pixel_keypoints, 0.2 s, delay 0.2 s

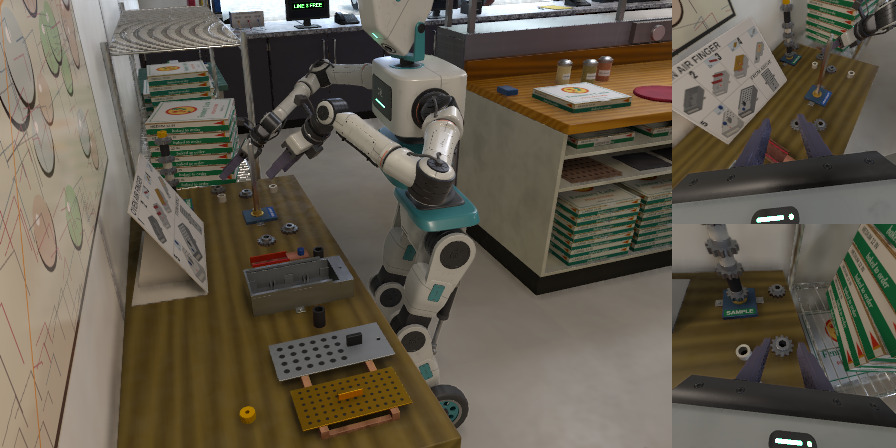R -403 -185 2003, -68 64 35, 2 -46 89, 50. L -155 -146 1479, -57 46 68, 55 -40 73, 50. Base. Camera 818, -3 -89 -46

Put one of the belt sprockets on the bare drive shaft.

L481352454457390447447403439 B500500500
